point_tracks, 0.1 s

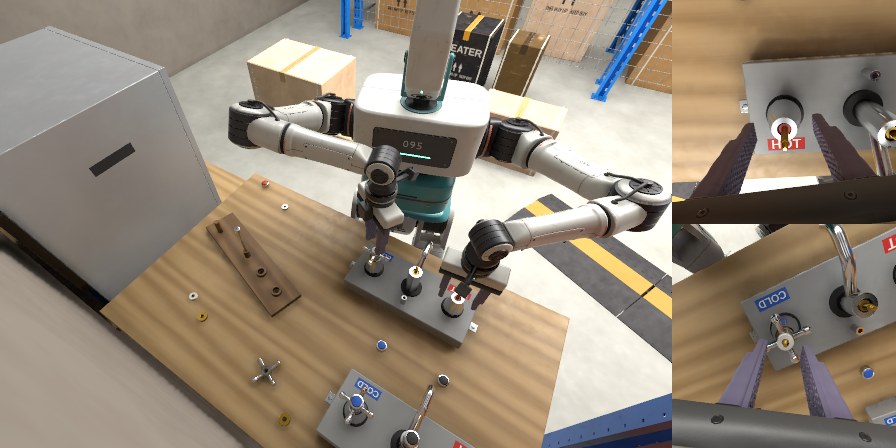R 101 47 865, 3 63 78, 41 70 -58, 41. L 299 179 828, 7 58 81, -89 -34 31, 68. Base. Camera 870, -3 -63 -78
0: (377.7, 210.7, 0.772)
1: (368.8, 233.0, 0.883)
2: (380.2, 250.4, 0.848)
10: (470.0, 273.8, 0.731)
11: (439.6, 289.1, 0.842)
12: (475.9, 303.7, 0.814)
base: (0.000, 0.000, 0.000)

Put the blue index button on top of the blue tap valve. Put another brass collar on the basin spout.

0: (364.4, 210.6, 0.763)
1: (357.1, 233.0, 0.875)
2: (368.2, 250.6, 0.839)
10: (476.2, 262.1, 0.693)
11: (443.7, 279.7, 0.805)
12: (481.9, 294.6, 0.777)
